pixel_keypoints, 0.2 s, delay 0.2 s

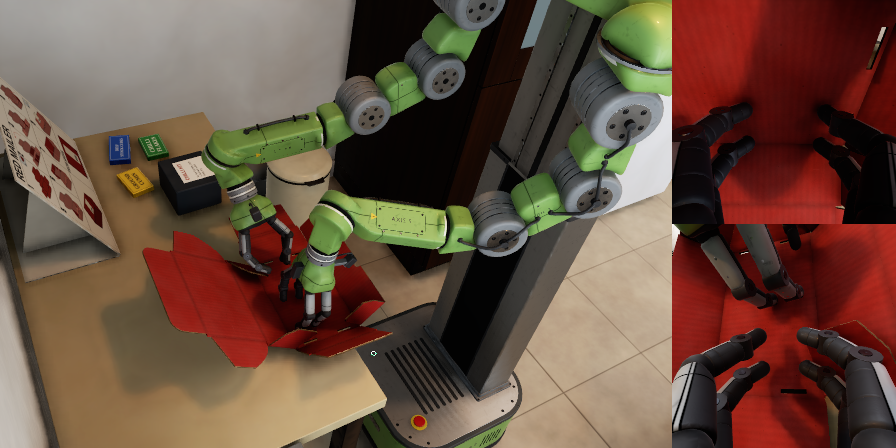R -132 81 1355, 38 90 22, -88 42 -22, 27, tips 18 -23 146, 18 20 146, -18 23 146, -18 -23 147. L -74 172 1300, -29 74 60, 45 66 -60, 60, tips 18 38 147, 18 -37 147, -18 -37 147, -18 38 147. Base. Camera 1062, 11 -71 -70

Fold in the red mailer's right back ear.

R414464511447532511425549510i500503500m500500500r500499500 L479565509474655502454602512t500500500i500480500m500500500r500500501 B500500500
